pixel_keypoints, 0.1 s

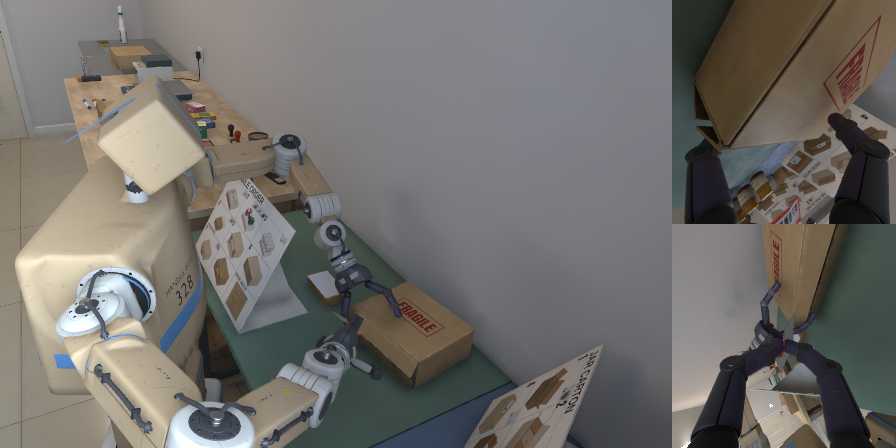R 35 219 1009, 26 -9 96, -41 89 20, 0, tips 0 -6 145, 0 5 146. L 94 236 1193, 46 88 -7, 84 -46 -28, 104, tips 0 60 146, 0 -60 147. Base. Camera 1684, 5 -87 -50

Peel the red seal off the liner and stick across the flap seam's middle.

R501689500t500514492i500478487 L516577492560623515519656499t500499500i500501500 B500500500
